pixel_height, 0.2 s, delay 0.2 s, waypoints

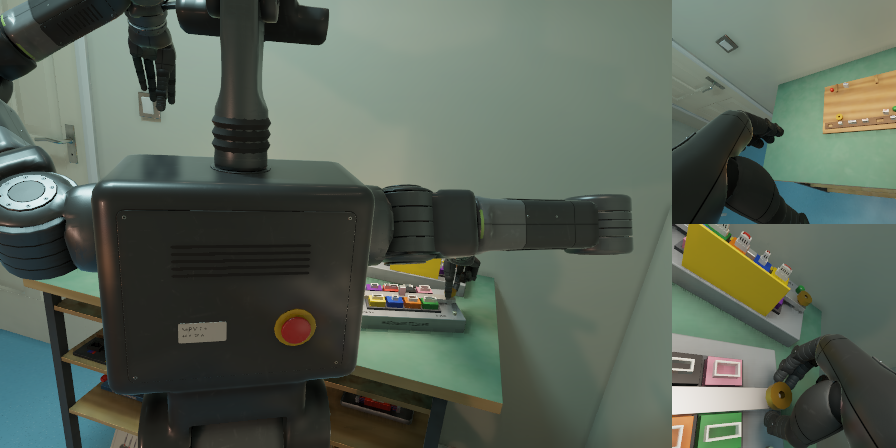R 336 519 1013, 1 100 -1, 44 0 90, 31, tips 15 24 124, 24 70 125, 6 70 126, -10 40 66, -22 40 58. L -311 98 865, 0 100 0, 23 0 -97, 96, tips 15 12 123, 21 -106 124, 4 -106 125, -13 -107 122, -28 -104 102. Base. Camera 598, 3 34 94, 100 -9 0

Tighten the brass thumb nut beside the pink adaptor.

R450289081501435502499t500500500m500499500r500499500l501499501 L164100500500500500500 B500500500
